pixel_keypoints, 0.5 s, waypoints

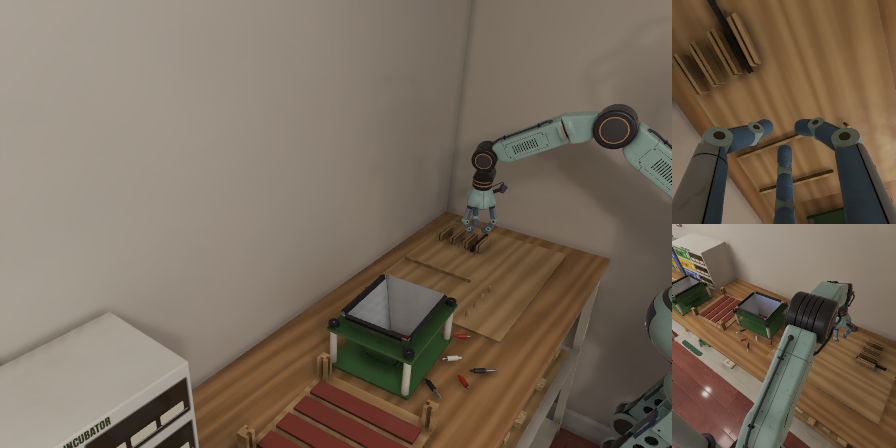R 453 9 1730, 4 83 55, -4 55 -83, 30, tips 0 -23 146, 20 11 146, -19 12 147. Base. Camera 1739, 2 -90 -44

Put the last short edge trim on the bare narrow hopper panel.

R652450578648492568644499577t500501500i499500500m501499500 B500500500
